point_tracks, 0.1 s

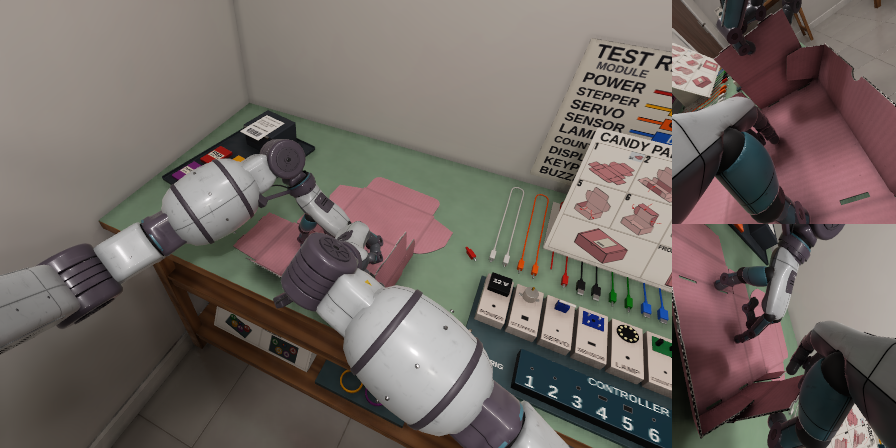R 83 89 779, 57 49 66, -2 -80 60, 38, tips 23 18 143, 22 98 145, 9 54 93. L -19 64 960, -1 69 73, -91 -31 28, 69, tips 24 3 153, 18 -120 154, 9 -54 91. Base. Camera 1558, 1 -69 -72
0: (343.2, 240.4, 0.700)
1: (378.9, 281.8, 0.762)
2: (376.3, 256.0, 0.797)
3: (0.023, 0.018, 0.143)
4: (0.022, 0.098, 0.145)
5: (0.009, 0.054, 0.093)
10: (326.7, 214.6, 0.872)
11: (310.3, 243.8, 0.972)
12: (344.0, 255.9, 0.947)
13: (0.024, 0.003, 0.153)
14: (0.018, -0.120, 0.154)
15: (0.009, -0.054, 0.091)
base: (0.000, 0.000, 0.000)

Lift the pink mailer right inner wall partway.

0: (367.2, 257.2, 0.681)
1: (396.4, 296.9, 0.752)
2: (392.9, 269.3, 0.784)
5: (0.008, 0.054, 0.093)
10: (325.6, 222.3, 0.889)
11: (310.4, 250.8, 0.988)
12: (342.2, 262.7, 0.963)
13: (0.022, 0.001, 0.153)
14: (0.021, -0.117, 0.155)
base: (0.000, 0.000, 0.001)
